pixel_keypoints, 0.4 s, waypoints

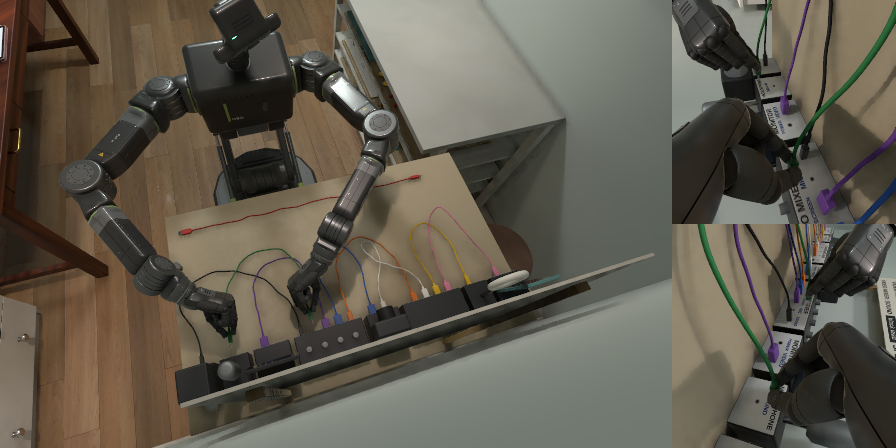R -267 266 886, 22 94 27, 95 -27 16, 0, tips 16 38 125, 16 58 127, 7 45 63, -11 43 55, -22 42 51. L -71 218 921, 17 95 25, 96 -22 18, 0, tips 17 -36 124, 16 -56 126, 7 -45 62, -10 -43 56, -22 -42 51. Base. Camera 997, 6 -43 -90

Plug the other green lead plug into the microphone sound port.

R378595506387662506398656507t502511497i502488496r500500500l501500500 L463563507477624508467628507t500490497i501509497m500500500r500500500l501500500 B500500500
